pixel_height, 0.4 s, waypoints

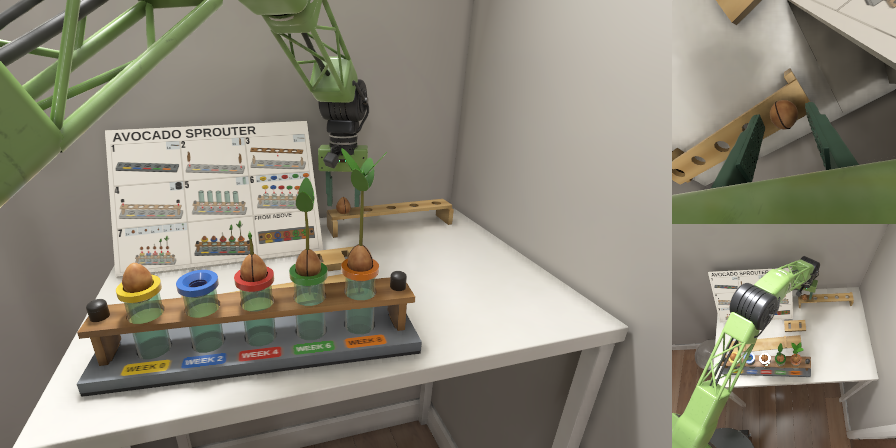R 15 331 880, 0 100 0, -100 0 10, 54. Base. Camera 402, 0 40 92, 100 1 0

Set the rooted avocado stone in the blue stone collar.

R343208058500500500500 B500500500
